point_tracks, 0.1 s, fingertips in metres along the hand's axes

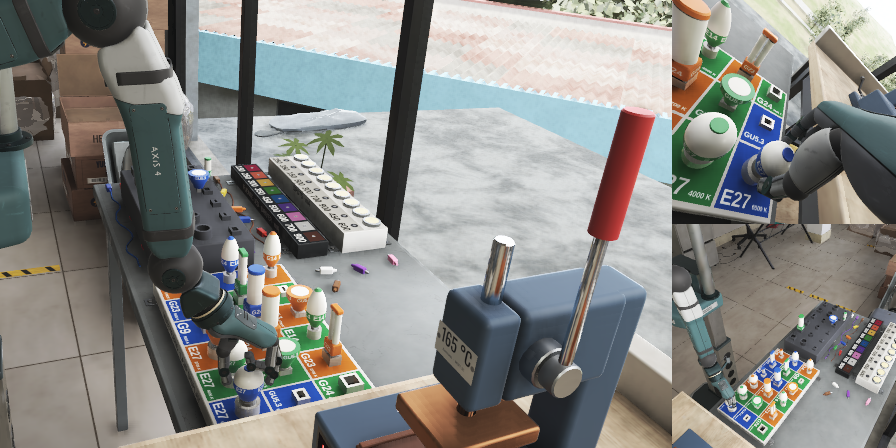R -136 242 1073, -10 90 42, 99 3 16, 34, tips 16 12 124, 14 78 125, 6 44 70. Base. Camera 787, 10 -90 -42
0: (252.6, 312.4, 1.022)
1: (231.8, 376.6, 1.069)
2: (265.9, 376.4, 1.078)
3 thumb: (0.016, 0.012, 0.124)
4 index: (0.014, 0.078, 0.125)
5 middle: (0.006, 0.044, 0.070)
base: (0.000, 0.000, 0.000)

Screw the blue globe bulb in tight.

0: (252.8, 312.5, 1.022)
1: (233.7, 376.7, 1.069)
2: (264.2, 376.5, 1.077)
3 thumb: (-0.003, 0.017, 0.124)
4 index: (0.033, 0.073, 0.125)
5 middle: (0.006, 0.044, 0.069)
